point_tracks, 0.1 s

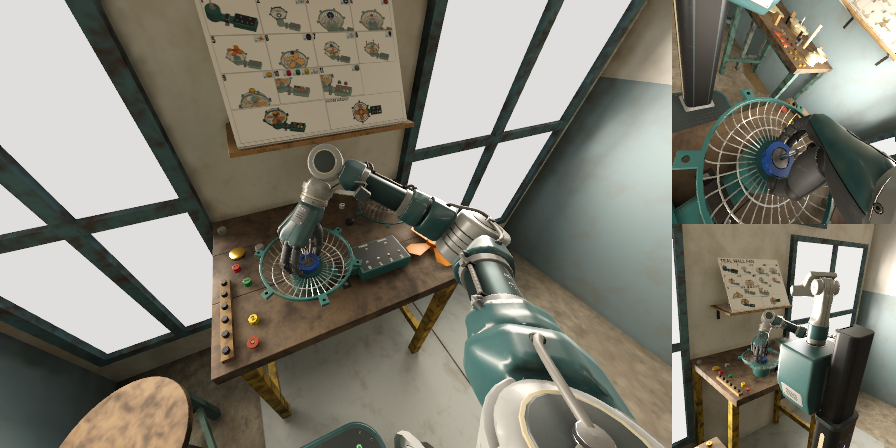R -67 84 520, 2 76 65, -62 52 -59, 53, tips 15 13 124, 24 81 125, 6 81 125, -10 40 65, -21 39 58. Base. Head -21 43. Camera 499, -2 -75 -66
0: (299.9, 219.5, 0.442)
1: (316.6, 249.9, 0.542)
2: (294.7, 269.5, 0.498)
3: (0.015, 0.013, 0.124)
4: (0.024, 0.081, 0.125)
5: (0.006, 0.081, 0.125)
6: (-0.010, 0.040, 0.065)
7: (-0.021, 0.039, 0.058)
base: (0.000, 0.000, 0.000)
head: (-0.364, 0.759)

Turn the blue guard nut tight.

0: (300.0, 219.6, 0.441)
1: (311.2, 248.9, 0.543)
2: (300.4, 270.1, 0.496)
3: (0.015, 0.017, 0.124)
4: (0.024, 0.076, 0.125)
5: (0.006, 0.077, 0.125)
6: (-0.010, 0.040, 0.066)
7: (-0.021, 0.039, 0.059)
